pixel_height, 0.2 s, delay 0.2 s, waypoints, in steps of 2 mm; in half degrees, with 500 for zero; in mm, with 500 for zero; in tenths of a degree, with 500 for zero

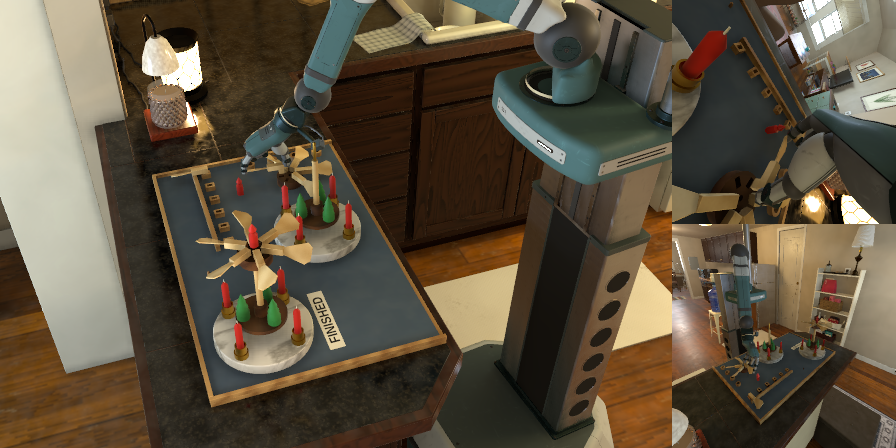R -173 1025 1414, -4 94 35, -97 5 -23, 55, tips 15 0 125, 15 94 126, 6 45 63. Base. Camera 2008, -1 65 76, 100 1 0

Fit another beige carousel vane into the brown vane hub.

R264166490501500501485t501517501i501484501m500500500 B500500500
